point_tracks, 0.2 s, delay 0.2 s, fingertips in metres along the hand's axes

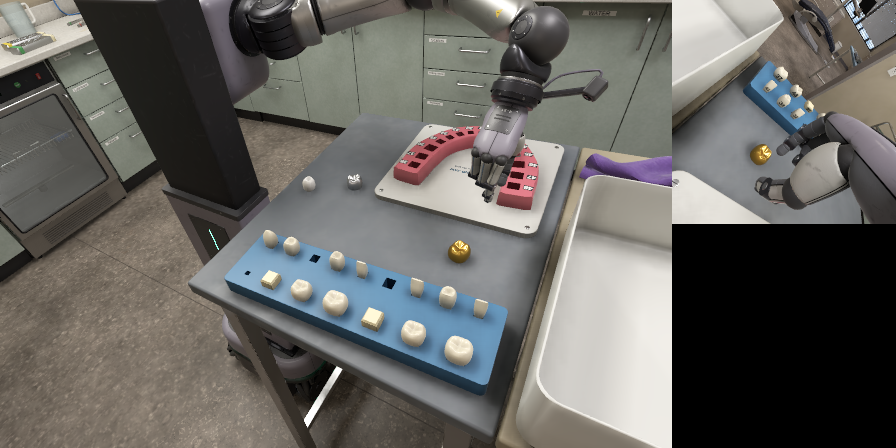R 231 -53 569, 13 72 68, -64 58 -50, 18, tips 13 18 104, 12 61 105, 6 37 62, -8 34 55. Base. Camera 477, -13 -73 -67
0: (508.4, 110.8, 0.488)
1: (499.9, 179.7, 0.578)
2: (488.5, 193.9, 0.559)
3 thumb: (0.013, 0.018, 0.104)
4 index: (0.012, 0.061, 0.105)
5 middle: (0.006, 0.037, 0.062)
6 ring: (-0.008, 0.034, 0.055)
base: (0.000, 0.000, 0.000)

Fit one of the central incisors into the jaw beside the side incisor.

0: (502.7, 170.8, 0.410)
1: (492.3, 239.2, 0.502)
2: (483.6, 259.7, 0.480)
3 thumb: (0.013, 0.017, 0.104)
